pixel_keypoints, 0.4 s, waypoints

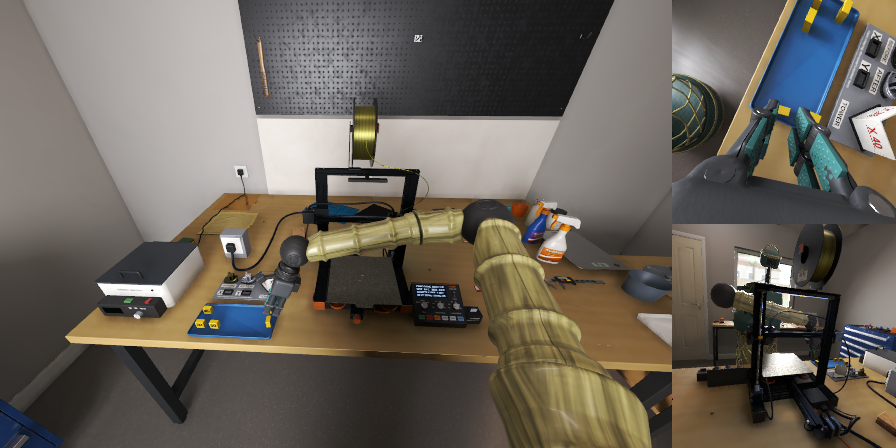R -199 259 755, -39 80 45, -9 -52 85, 24. Base. Camera 700, 0 -86 -52

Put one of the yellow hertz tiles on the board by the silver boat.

R439598522427647513429624528
